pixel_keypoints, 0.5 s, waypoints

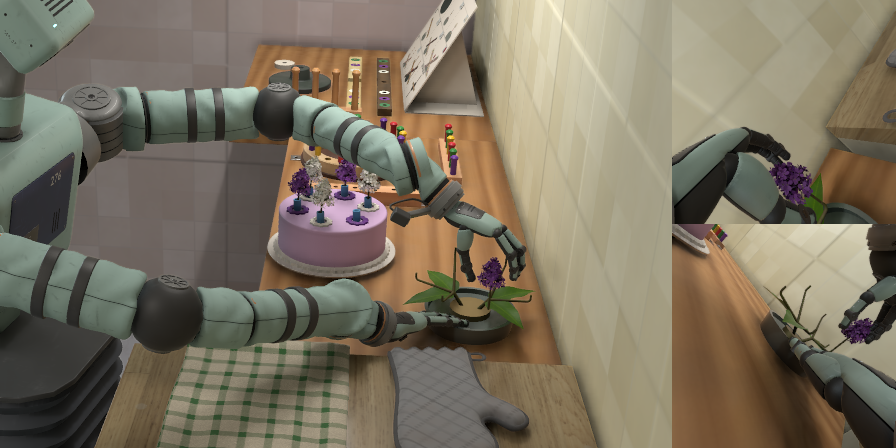R 124 205 1693, 26 79 56, 81 -50 32, 25, tips 47 87 62, 23 120 82, 4 129 86. L 233 73 1667, 24 93 28, -89 9 45, 55, tips 12 -6 105, 20 -73 105, 6 -73 106. Base. Camera 857, 4 -91 -41

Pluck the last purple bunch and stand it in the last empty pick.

R562613500569712501590691500t500500500i500500500m500497503 L639462501638577497671572504t500488500i500513500m500513500 B500500500
